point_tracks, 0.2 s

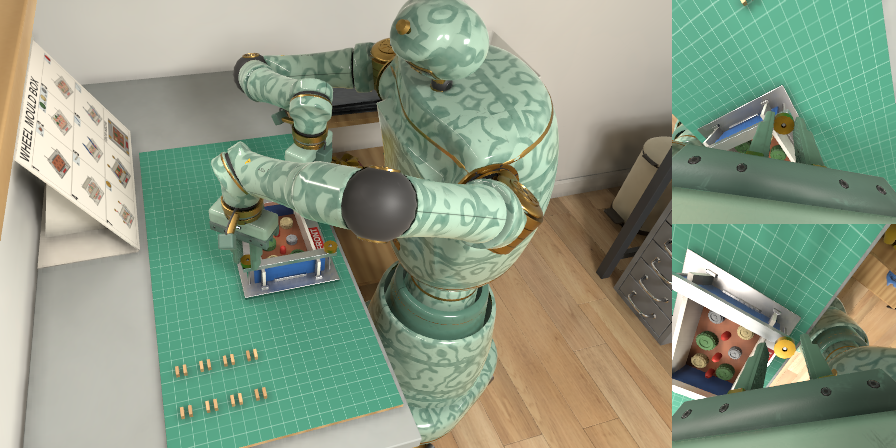R -60 -78 1175, -7 71 70, 48 -59 65, 42. L -163 65 1023, -6 71 70, -92 -32 24, 25. Base. Camera 867, 6 -71 -70
0: (308.5, 139.7, 1.091)
1: (298.6, 194.3, 1.155)
2: (313.7, 178.1, 1.195)
10: (242.3, 210.8, 0.939)
11: (235.3, 254.1, 1.029)
12: (257.0, 262.3, 1.018)
base: (0.000, 0.000, 0.000)

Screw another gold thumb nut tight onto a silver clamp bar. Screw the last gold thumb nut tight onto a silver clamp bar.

0: (307.8, 139.5, 1.091)
1: (303.4, 188.8, 1.168)
2: (308.8, 183.0, 1.183)
10: (242.0, 210.4, 0.939)
11: (241.1, 255.9, 1.026)
12: (250.6, 259.6, 1.021)
